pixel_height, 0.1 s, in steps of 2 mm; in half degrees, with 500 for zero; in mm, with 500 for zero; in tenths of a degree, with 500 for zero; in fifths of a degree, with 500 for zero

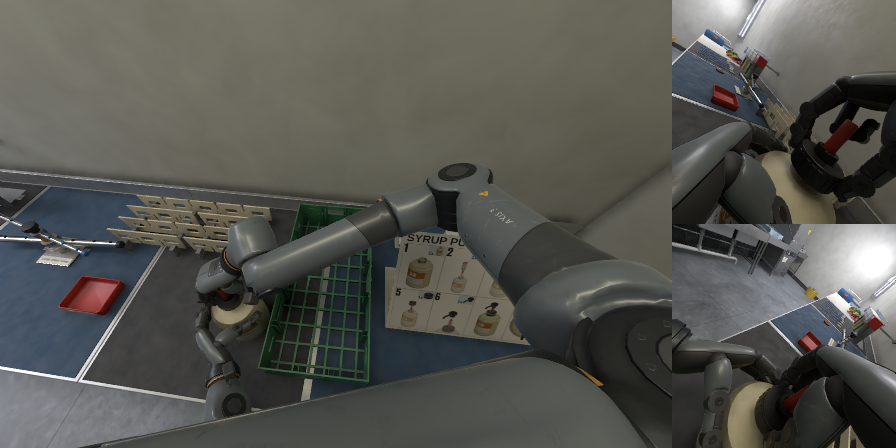R -249 557 212, -1 100 1, -100 -1 -9, 46, tips 16 16 124, 26 79 124, 6 77 124, -13 41 58. L -257 610 204, 23 28 93, 97 3 -24, 96, tips 17 20 118, 28 -99 125, 6 -104 125, -17 -101 122. Base. Head -10 53. Camera 1562, 0 80 60, 100 0 0

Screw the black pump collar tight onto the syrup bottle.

R226296503499549501485t503521496i499488498m500490497r500500500 L230307476500500500494t497492502i501507502m500511501r499503501 B500500500 E501500
